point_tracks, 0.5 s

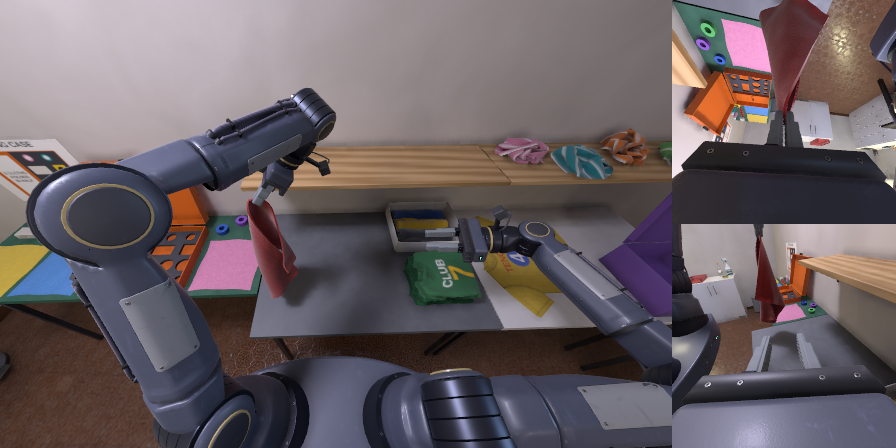R 256 44 607, -95 4 32, 20 -73 66, 36. L -178 -60 519, -60 60 53, 14 73 -67, 3. Base. Head 0 48. Camera 844, 0 -67 -74
0: (480.6, 238.5, 0.569)
1: (430.4, 247.3, 0.589)
2: (428.7, 231.3, 0.625)
10: (282.9, 158.5, 0.456)
11: (257.6, 200.6, 0.512)
12: (258.4, 194.1, 0.527)
base: (0.000, 0.000, 0.000)
head: (0.002, 0.837)

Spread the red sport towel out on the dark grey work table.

0: (465.5, 246.4, 0.574)
1: (415.4, 250.5, 0.597)
2: (416.3, 234.6, 0.633)
10: (286.4, 151.5, 0.476)
11: (262.1, 192.9, 0.532)
12: (262.5, 187.6, 0.546)
head: (0.005, 0.836)
